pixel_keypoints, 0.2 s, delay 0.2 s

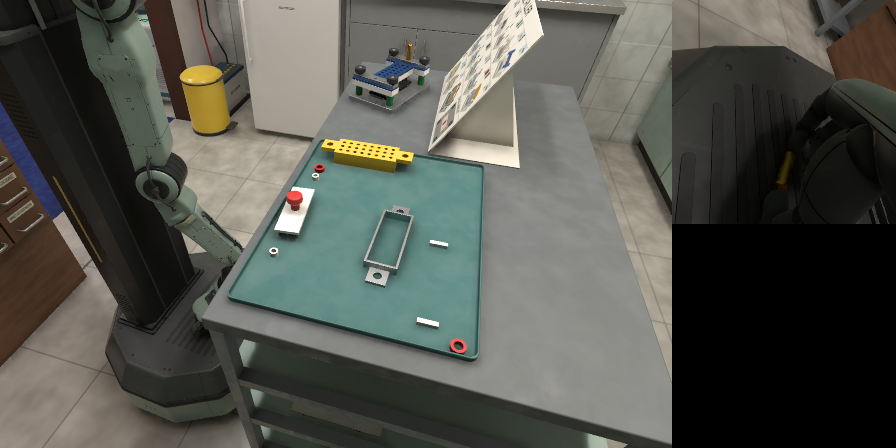R -381 320 1284, -12 63 77, -80 40 -45, 28, tips 22 24 129, 22 90 130, 8 52 90, -13 48 80. Camera 1370, 1 -74 -68

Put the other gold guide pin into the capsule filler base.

R375623501385645499373654502t500506499i500495500m500499499r500500500
